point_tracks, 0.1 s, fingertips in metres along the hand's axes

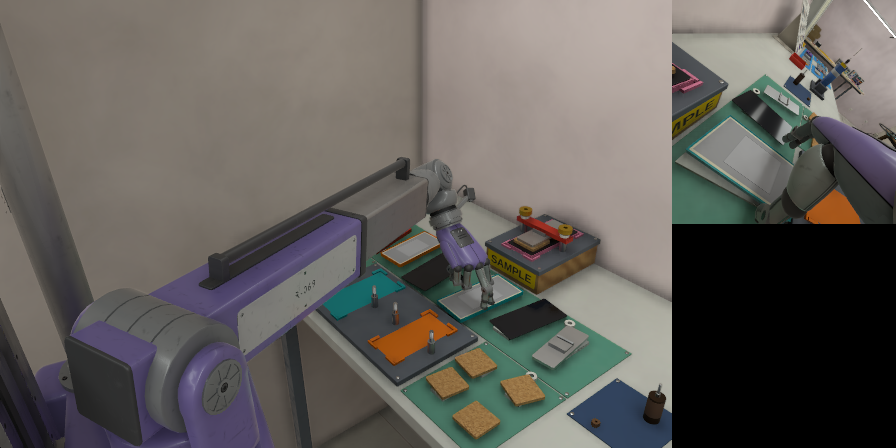R 267 128 1187, 7 86 50, 48 41 -78, 88, tips 15 -4 122, 24 98 121, 6 100 123, -9 32 78, -18 32 71. Base. Camera 766, -7 -86 -50
0: (471.7, 235.7, 1.127)
1: (451.9, 274.4, 1.229)
2: (487.5, 301.1, 1.145)
3 thumb: (0.015, -0.004, 0.122)
4 index: (0.024, 0.098, 0.121)
5 middle: (0.006, 0.100, 0.123)
6 ring: (-0.009, 0.032, 0.078)
7 little: (-0.018, 0.032, 0.071)
base: (0.000, 0.000, 0.000)

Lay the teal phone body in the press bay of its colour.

0: (470.9, 244.2, 1.137)
1: (451.3, 281.8, 1.239)
2: (486.5, 308.8, 1.155)
4 index: (0.024, 0.099, 0.121)
6 ring: (-0.009, 0.031, 0.079)
